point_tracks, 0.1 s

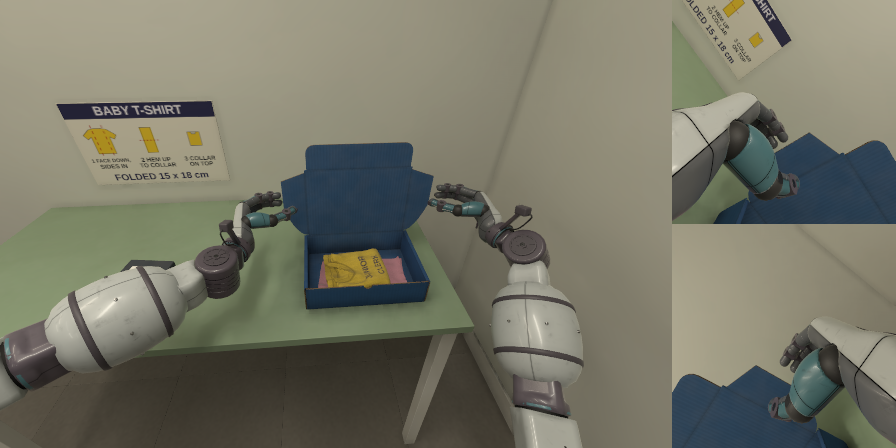R 284 -74 799, -86 -29 41, 51 -49 71, 55, tips 21 20 153, 30 96 154, 6 96 155. L -143 -51 774, 77 -36 52, 64 44 -63, 56, tips 21 -20 153, 30 -96 154, 6 -96 154. Base. Head -5 35. Camera 1381, 0 -82 -57
0: (485.5, 207.6, 0.749)
1: (434.8, 201.9, 0.772)
2: (441.8, 190.2, 0.826)
3: (0.021, 0.020, 0.153)
4: (0.030, 0.096, 0.154)
5: (0.006, 0.096, 0.155)
10: (238.6, 219.9, 0.711)
11: (289.0, 209.8, 0.750)
12: (274.1, 198.3, 0.797)
13: (0.021, -0.020, 0.153)
14: (0.030, -0.096, 0.154)
15: (0.006, -0.096, 0.154)
base: (0.000, 0.000, 0.000)
head: (-0.088, 0.609)

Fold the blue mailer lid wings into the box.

0: (474.1, 205.3, 0.760)
1: (424.4, 199.8, 0.784)
2: (432.1, 188.4, 0.837)
4: (0.030, 0.096, 0.155)
10: (248.0, 216.1, 0.723)
11: (297.0, 206.4, 0.763)
12: (281.8, 195.2, 0.811)
